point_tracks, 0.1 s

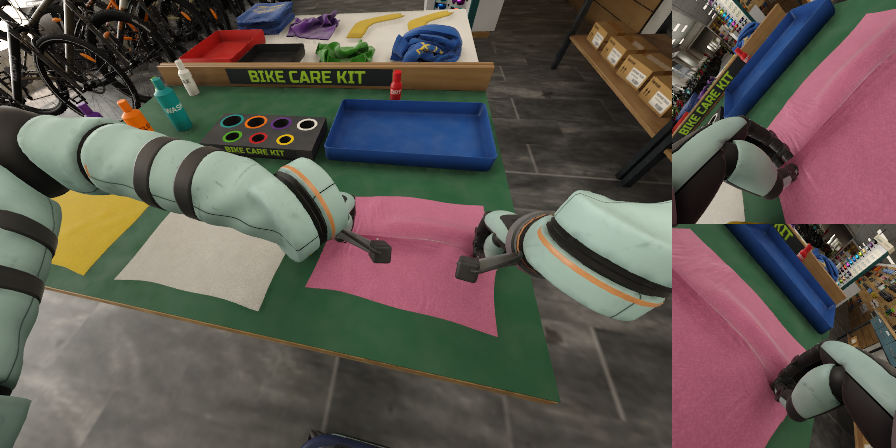R 214 49 381, 9 61 79, 21 -78 58, 0, tips 14 43 98, 17 48 103, 4 48 101. L 14 20 424, 9 61 79, -21 79 -58, 0, tips 14 -37 100, 18 -49 103, 4 -50 102. Base. Camera 359, -9 -61 -79
0: (519.2, 200.9, 0.286)
1: (481.2, 262.1, 0.375)
2: (479.7, 250.4, 0.386)
3: (0.014, 0.043, 0.098)
4: (0.017, 0.048, 0.103)
5: (0.004, 0.048, 0.101)
10: (337.7, 181.2, 0.329)
11: (342.2, 240.1, 0.418)
12: (344.6, 230.2, 0.430)
13: (0.014, -0.037, 0.100)
14: (0.018, -0.049, 0.103)
15: (0.004, -0.050, 0.102)
base: (0.000, 0.000, 0.000)

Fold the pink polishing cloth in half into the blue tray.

0: (518.8, 200.8, 0.287)
1: (481.4, 264.0, 0.373)
2: (479.3, 248.3, 0.389)
3: (0.013, 0.032, 0.105)
4: (0.018, 0.050, 0.106)
5: (0.004, 0.050, 0.105)
10: (337.9, 181.4, 0.331)
11: (342.2, 240.2, 0.419)
12: (344.6, 230.3, 0.431)
13: (0.016, -0.058, 0.088)
14: (0.017, -0.031, 0.095)
15: (0.004, -0.043, 0.100)
